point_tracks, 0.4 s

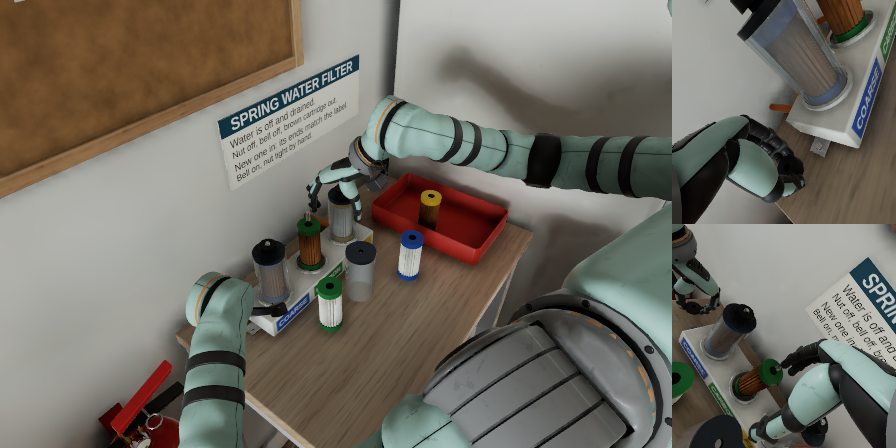R -1 -23 778, 2 77 64, -91 -25 33, 70, tips 12 -2 105, 18 80 105, 3 80 105. L -180 184 770, 2 77 64, 43 57 -70, 21, tips 12 -23 104, 17 -55 105, 4 -56 104. Base. Camera 670, -1 -77 -64
0: (333.0, 150.4, 0.701)
1: (358.1, 216.1, 0.763)
2: (312.0, 203.8, 0.793)
3: (0.012, -0.002, 0.105)
4: (0.018, 0.080, 0.105)
5: (0.003, 0.080, 0.105)
10: (219.6, 281.0, 0.694)
11: (235.3, 336.9, 0.756)
12: (229.2, 319.8, 0.785)
13: (0.012, -0.023, 0.104)
14: (0.017, -0.055, 0.105)
15: (0.004, -0.056, 0.104)
base: (0.000, 0.000, 0.000)

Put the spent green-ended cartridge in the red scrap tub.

0: (302.7, 148.6, 0.726)
1: (329.7, 211.3, 0.790)
2: (284.6, 201.3, 0.815)
4: (0.018, 0.081, 0.105)
10: (219.7, 281.0, 0.694)
11: (234.2, 333.6, 0.761)
12: (230.3, 322.7, 0.779)
13: (0.015, -0.046, 0.095)
14: (0.017, -0.040, 0.099)
15: (0.004, -0.048, 0.101)
